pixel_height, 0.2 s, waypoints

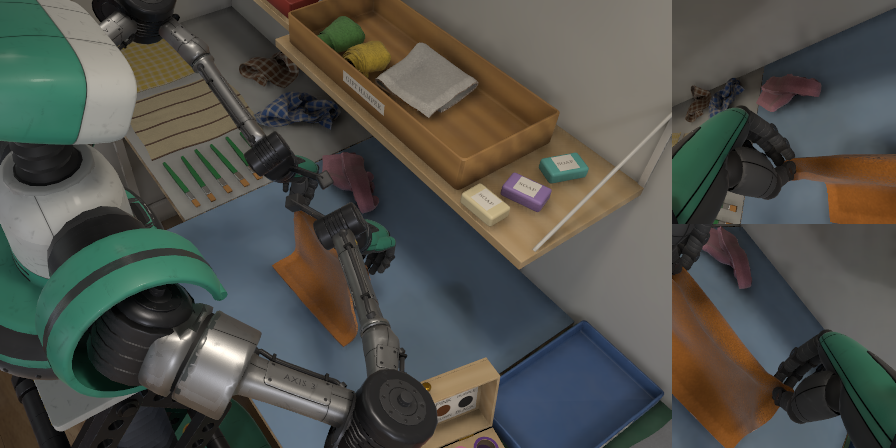R 50 931 730, -6 100 -4, 58 7 81, 2, tips 15 42 123, 21 58 125, 4 59 126, -13 53 122, -28 55 110. L -60 935 889, -7 100 -4, -45 -7 -89, 0, tips 16 -43 122, 20 -58 125, 4 -58 125, -12 -54 122, -27 -56 109. Base. Camera 1092, 1 75 67, 100 -1 0

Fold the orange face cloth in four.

R364265146500500500498t502511496i500492497m501495498l500501500 L307204142499511499500t501491496i500507498m500502499l500500500
